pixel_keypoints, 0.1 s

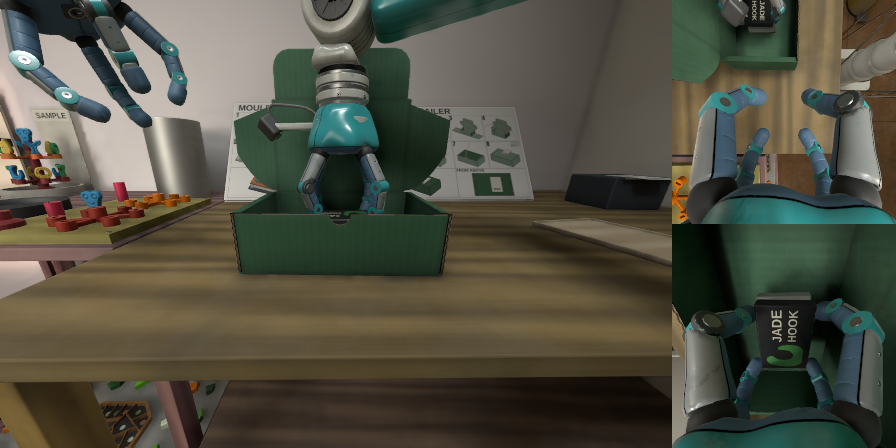R 9 -14 296, 1 96 29, 72 -21 66, 72, tips 0 -42 123, 45 0 123, 0 43 123, -42 0 123. L -189 -119 214, 46 84 27, 62 -10 -77, 50, tips 0 32 123, 32 0 123, 0 -32 123, -32 0 123. Base. Head 0 17. Camera 125, 0 -96 -30

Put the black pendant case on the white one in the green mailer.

R506340504484496522525480490t500501500i498500500m499497500r503500500 L199116498300276489304339506t500500500i501500501m500500500r500500500 B500500500
